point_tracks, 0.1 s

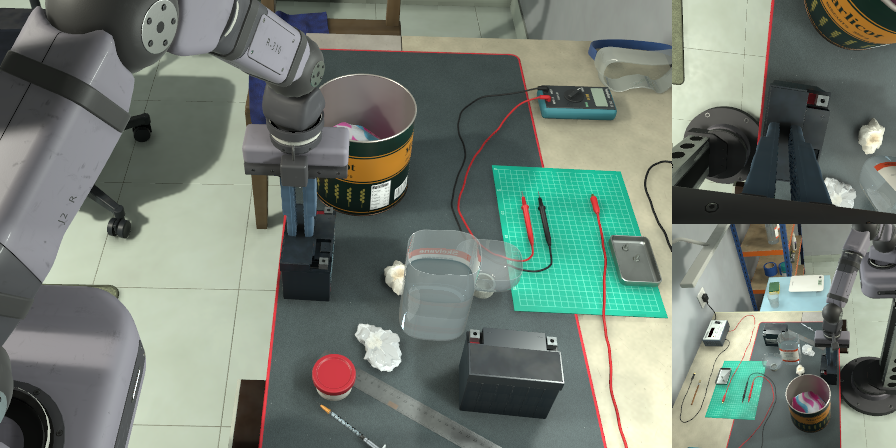R -49 1 1020, 0 66 76, 100 4 -3, 12. Camera 861, 1 -66 -75
0: (296.6, 162.3, 0.929)
1: (288.5, 223.3, 1.021)
2: (311.2, 224.3, 1.020)

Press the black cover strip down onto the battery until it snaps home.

0: (296.1, 155.4, 0.918)
1: (283.2, 218.0, 1.009)
2: (314.8, 219.2, 1.008)
